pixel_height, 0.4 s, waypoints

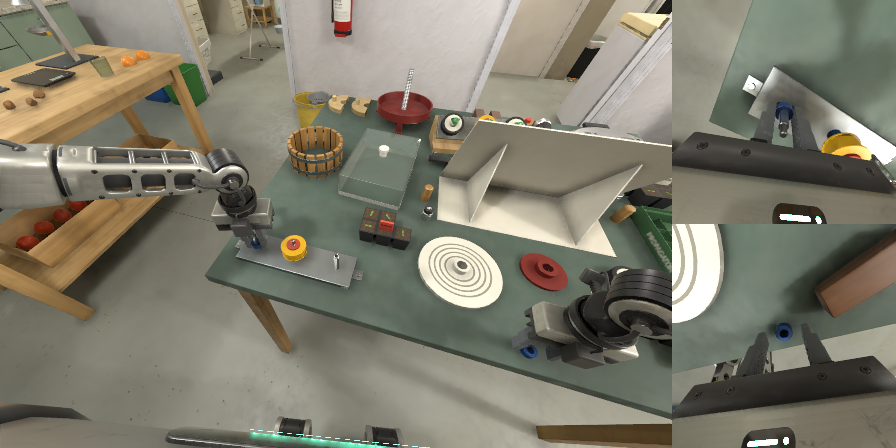R 361 487 112, 0 100 0, 95 0 -32, 47. L -190 479 342, 0 100 0, 100 0 5, 23. Base. Camera 514, 0 77 64, 100 0 0

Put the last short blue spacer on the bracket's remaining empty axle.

R530349015500500500500 L256243026500500499477 B500500500
